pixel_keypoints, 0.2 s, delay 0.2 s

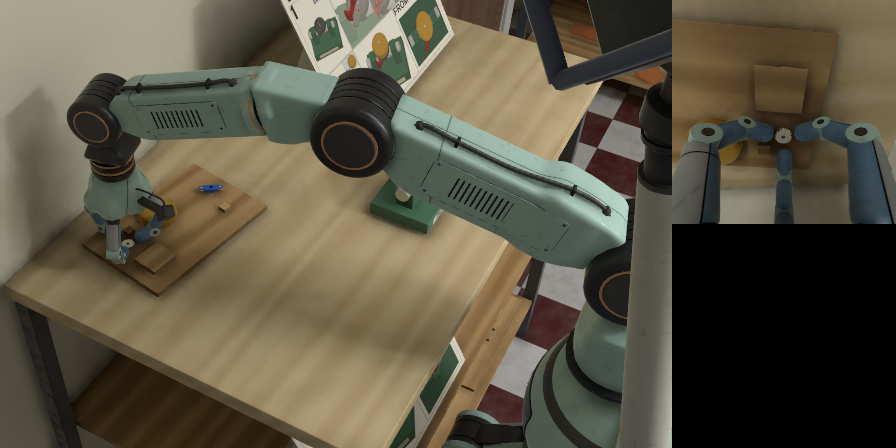R -311 30 1412, -3 71 70, -89 29 -34, 27, tips 0 -22 133, 19 11 133, -19 11 133. Base. Camera 1031, 3 -72 -70

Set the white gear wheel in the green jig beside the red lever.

R281442501304525500279537502t500506500i496498500m504497500
